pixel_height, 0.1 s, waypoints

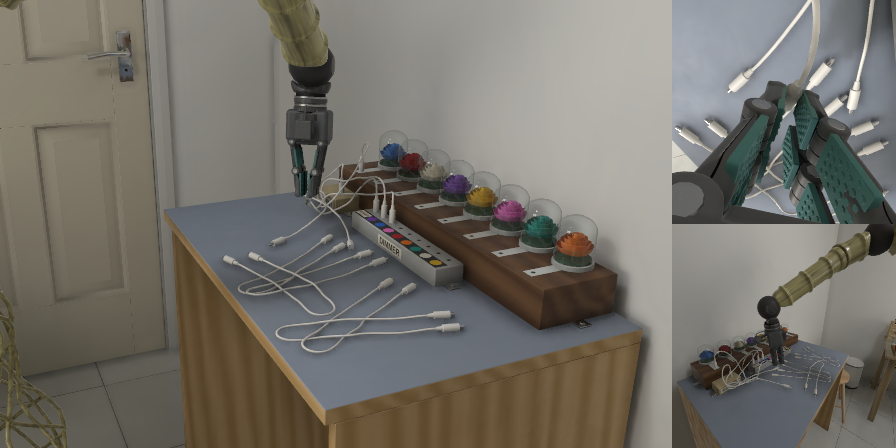R -48 479 1469, -3 98 -17, 98 -1 -22, 11. Base. Camera 591, 1 35 94, 100 -1 0

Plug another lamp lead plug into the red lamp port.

R323157152551537480489 B500500500
